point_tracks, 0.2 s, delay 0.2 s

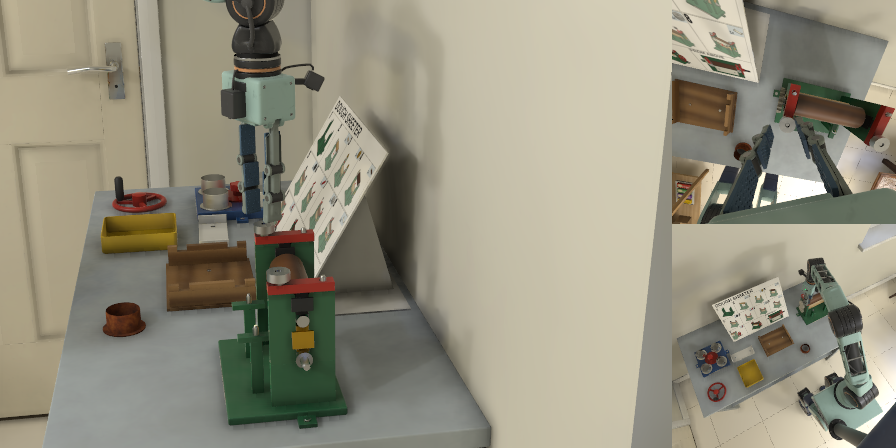R -105 -31 1377, 0 95 32, 61 26 -75, 40. Base. Camera 658, -1 -94 -33
0: (258.1, 117.5, 1.339)
1: (248.9, 196.1, 1.400)
2: (272.5, 206.3, 1.355)
base: (0.000, 0.000, 0.000)

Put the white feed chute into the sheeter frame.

0: (245.1, 100.5, 1.405)
1: (234.4, 179.6, 1.451)
2: (261.6, 183.1, 1.431)
